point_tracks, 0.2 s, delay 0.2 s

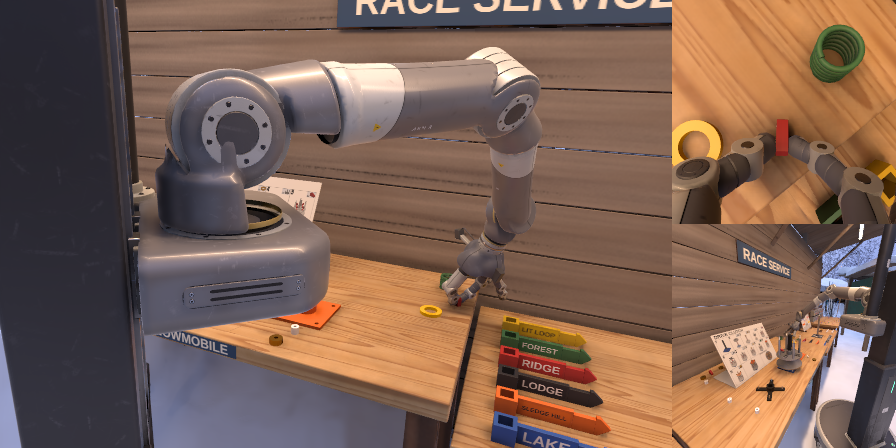R 316 186 1134, -23 76 60, 89 -8 45, 7, tips 0 -18 175, 30 120 161, 0 12 178, -30 120 161. Base. Camera 496, 5 -96 -27
0: (478.9, 262.3, 1.062)
1: (454.6, 296.6, 1.128)
2: (462.7, 294.9, 1.140)
3: (0.000, -0.018, 0.175)
4: (0.030, 0.120, 0.161)
5: (0.000, 0.012, 0.178)
6: (-0.030, 0.120, 0.161)
base: (0.000, 0.000, 0.000)

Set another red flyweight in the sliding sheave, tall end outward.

0: (476.1, 232.2, 1.040)
1: (452.6, 268.8, 1.107)
2: (458.7, 267.7, 1.117)
3: (0.000, -0.010, 0.172)
4: (0.030, 0.107, 0.170)
5: (0.000, -0.002, 0.172)
6: (-0.030, 0.109, 0.170)
